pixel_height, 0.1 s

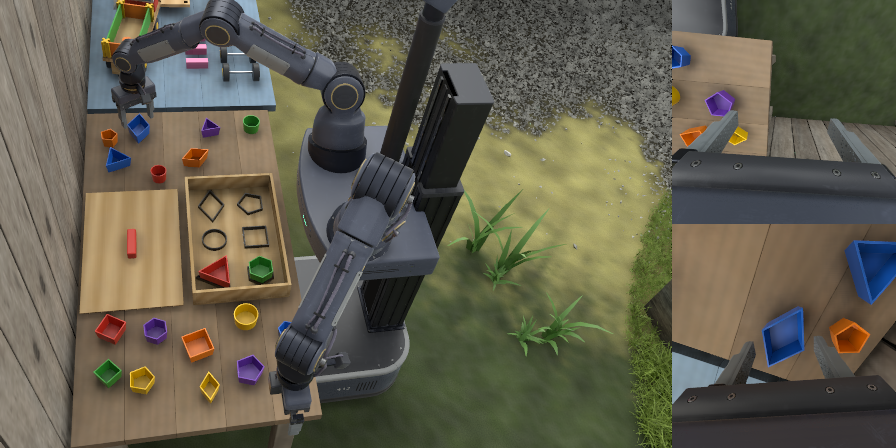R -376 1379 1387, 0 100 0, -78 0 -63, 71. L 87 1236 509, 0 100 0, 19 0 -98, 110. Base. Camera 1439, 11 79 61, 99 -14 0

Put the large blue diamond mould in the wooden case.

R137122042500500500500 L288399202500500500500 B500500500
